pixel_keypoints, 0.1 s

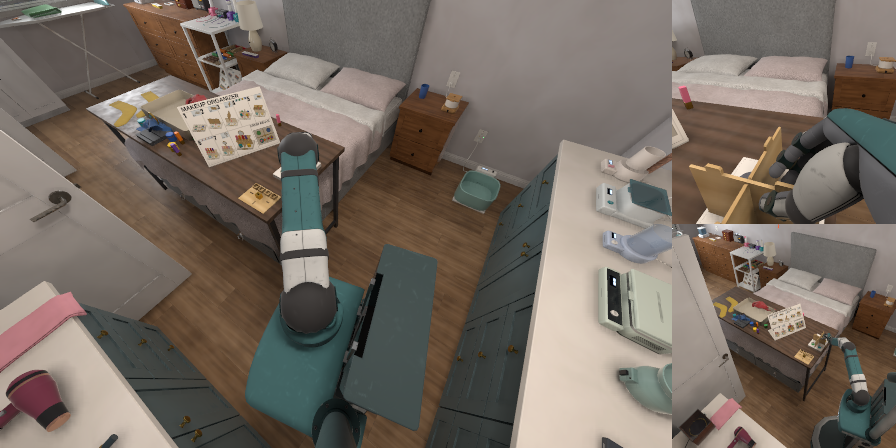R -178 -335 1105, -55 9 83, 58 -68 46, 16, tips 15 32 125, 21 62 126, 4 62 126. Base. Head -70 55. Camera 1648, 0 -57 -82

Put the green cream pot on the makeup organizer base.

R472376467457398462465386478t500479500i500521500m500520500 E500500
